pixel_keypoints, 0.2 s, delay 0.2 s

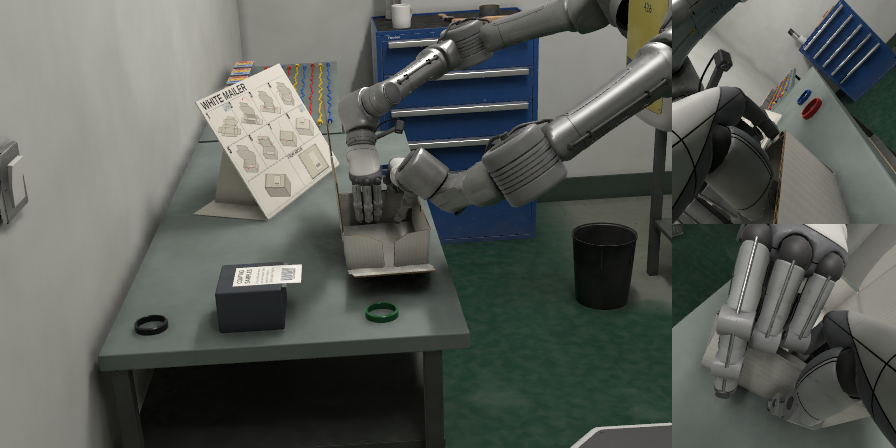R 79 -21 1957, 7 93 35, -1 35 -93, 7, tips 17 39 134, 24 61 135, 6 62 135, -12 66 131. L 135 -46 1949, -19 64 74, 2 76 -65, 46, tips 12 -8 134, 16 -93 135, 7 -47 78, -11 -44 71. Base. Camera 1580, -6 -93 -35

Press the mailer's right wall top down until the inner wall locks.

R533404498536480500537488497t500499500i500501500m500501500 L576419504564493504562462502t500500500i500500500m499504504r500500500 B500500500
